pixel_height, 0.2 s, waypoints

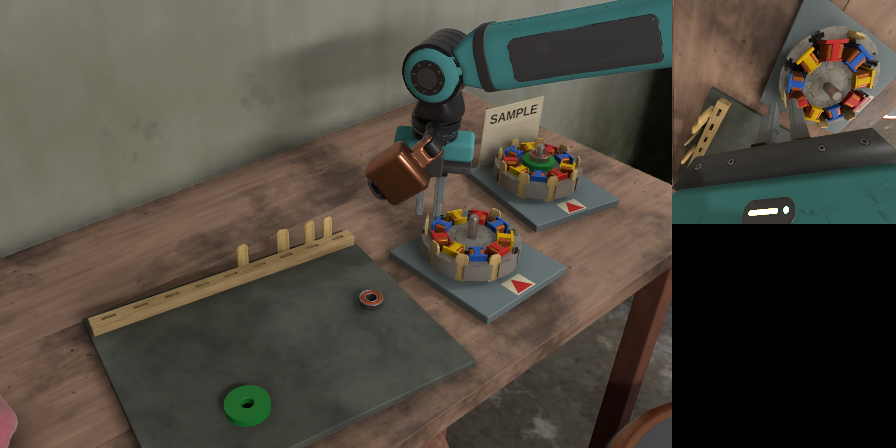R 141 614 929, 0 100 0, 98 0 -18, 15. Camera 710, 0 57 82, 100 0 0

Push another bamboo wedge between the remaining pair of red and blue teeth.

R422203097500500500500
